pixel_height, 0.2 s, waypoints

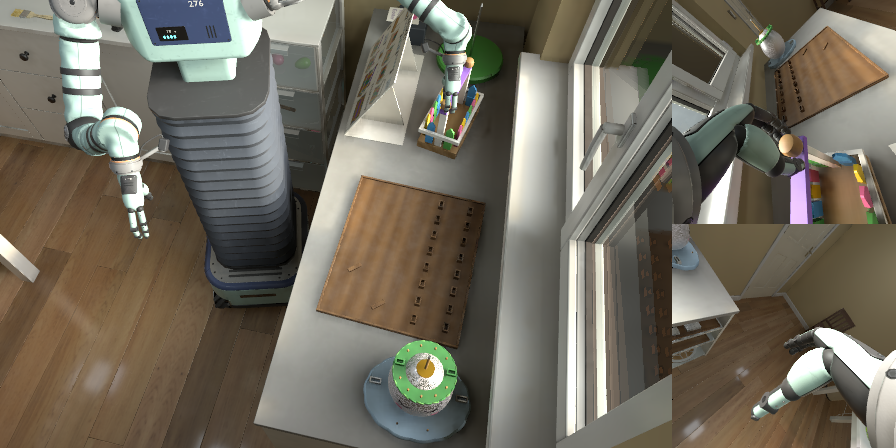R -449 1039 663, 0 100 0, 4 0 -100, 81, tips 13 -10 103, 18 89 104, 3 90 105. L 283 1198 1129, -1 100 1, -7 -1 100, 36, tips 12 -15 105, 18 -63 105, 3 -63 105. Base. Camera 1405, -2 85 52, 100 3 0

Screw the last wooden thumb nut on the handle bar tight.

R146215365t500500500 L445102207499468498501t500500500i500500500m500499500 B500500500
